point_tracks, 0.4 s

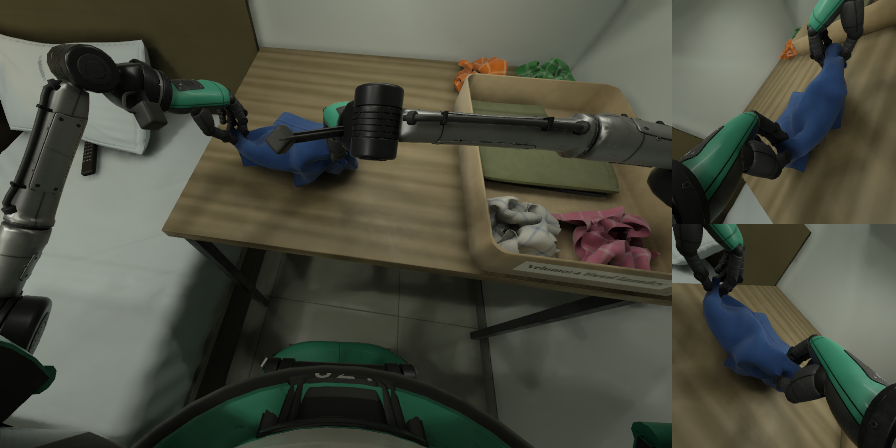R 1 -130 487, -3 34 94, -20 -92 33, 3, tips 19 42 122, 22 61 126, 5 60 125, -13 54 122, -28 55 109. L -198 -167 509, 11 41 91, -71 66 -22, 2, tips 16 -44 121, 22 -60 126, 5 -61 126, -13 -53 122, -27 -54 109. Base. Head 2 52. Camera 1254, -1 -49 -87
0: (338.0, 103.2, 0.374)
1: (336.6, 158.2, 0.483)
2: (334.2, 147.8, 0.491)
3: (0.019, 0.042, 0.122)
4: (0.022, 0.061, 0.126)
5: (0.005, 0.060, 0.125)
6: (-0.013, 0.054, 0.122)
7: (-0.028, 0.055, 0.109)
10: (197.2, 81.4, 0.400)
11: (228.7, 140.2, 0.507)
12: (237.5, 133.7, 0.512)
13: (0.016, -0.044, 0.121)
14: (0.022, -0.060, 0.126)
15: (0.005, -0.061, 0.126)
16: (-0.013, -0.053, 0.122)
17: (-0.027, -0.054, 0.109)
base: (0.000, 0.000, 0.000)
head: (0.041, 0.904)

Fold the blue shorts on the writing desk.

0: (345.3, 63.6, 0.352)
1: (342.1, 129.9, 0.462)
2: (340.0, 120.8, 0.468)
3: (0.020, 0.072, 0.106)
4: (0.020, 0.038, 0.118)
5: (0.005, 0.049, 0.120)
6: (-0.012, 0.052, 0.122)
7: (-0.028, 0.054, 0.109)
10: (191.0, 48.9, 0.373)
11: (226.6, 117.2, 0.481)
12: (234.8, 110.5, 0.485)
13: (0.020, -0.071, 0.106)
14: (0.020, -0.039, 0.117)
15: (0.005, -0.047, 0.120)
16: (-0.012, -0.053, 0.121)
